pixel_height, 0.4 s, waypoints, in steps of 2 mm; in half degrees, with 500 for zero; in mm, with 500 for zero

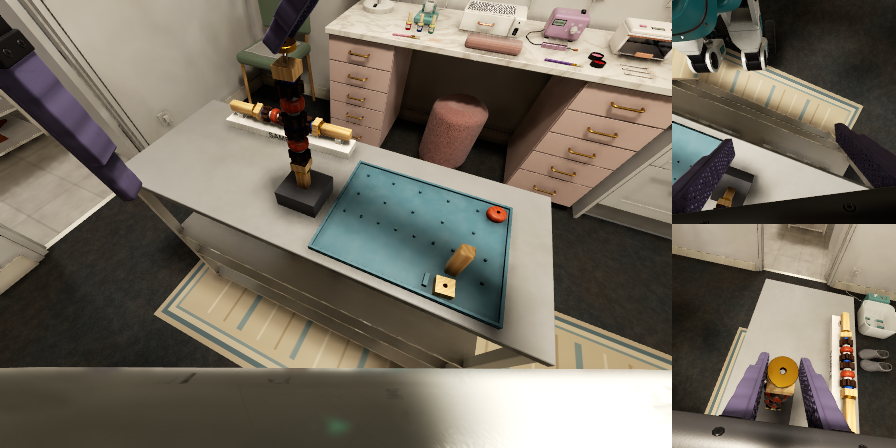R -81 145 444, -63 74 23, 35 0 94, 39. L -269 173 159, 0 100 0, -99 0 -10, 128. Camera 1258, 0 82 57, 100 0 0

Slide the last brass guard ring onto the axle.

R281039553500500500490 L046189542
